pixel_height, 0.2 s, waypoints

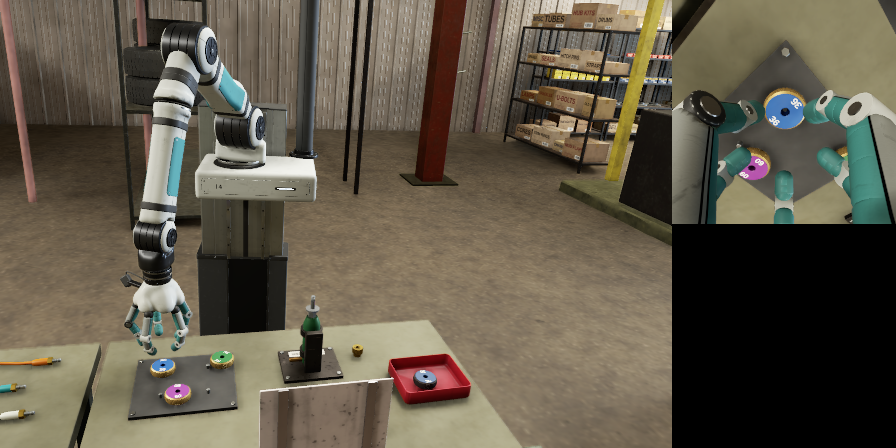R -349 689 1033, 0 100 0, 99 0 13, 63, tips 0 -39 147, 38 -12 146, 23 32 146, -23 32 146, -37 -12 146. Base. Camera 786, 2 35 94, 100 -6 0

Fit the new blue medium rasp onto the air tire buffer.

R159342086500502500500t500500500i500500500m500500500r500500500l500500500 B500499500
